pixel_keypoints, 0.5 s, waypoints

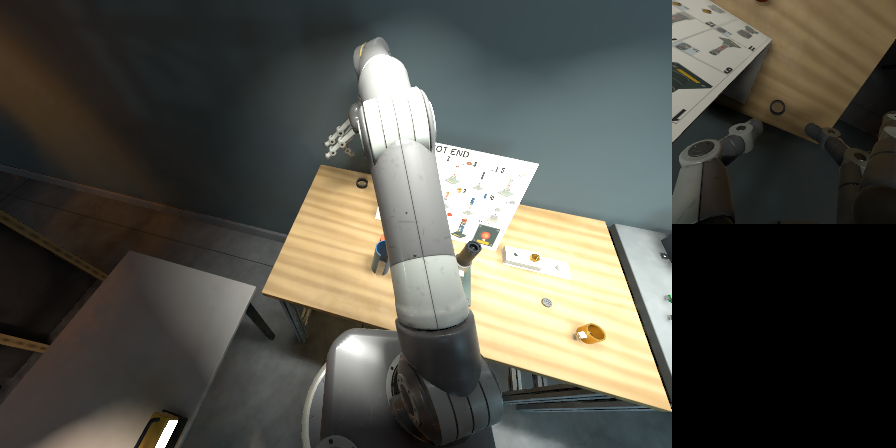R 93 -249 909, 0 59 81, -99 9 -7, 57, tips 0 -41 175, 30 124 157, 0 39 178, -30 122 159. Base. Head 4 55. Camera 1605, 0 -58 -82

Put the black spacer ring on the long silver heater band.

R529386659537422644515425645t500500500i500501500m500501500r500503497 B500500500
